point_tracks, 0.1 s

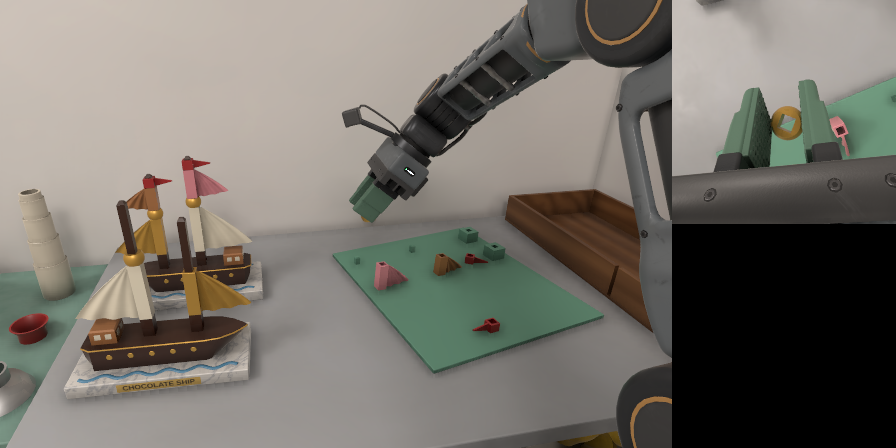R 45 -28 698, -61 75 25, -12 -40 91, 24. Base. Camera 1240, 0 -91 -41
0: (414.5, 143.5, 0.667)
1: (366.5, 210.2, 0.677)
2: (361.4, 199.8, 0.718)
base: (0.000, 0.000, 0.000)

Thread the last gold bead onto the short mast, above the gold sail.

0: (384.9, 132.0, 0.651)
1: (337.9, 201.7, 0.653)
2: (331.1, 192.4, 0.690)
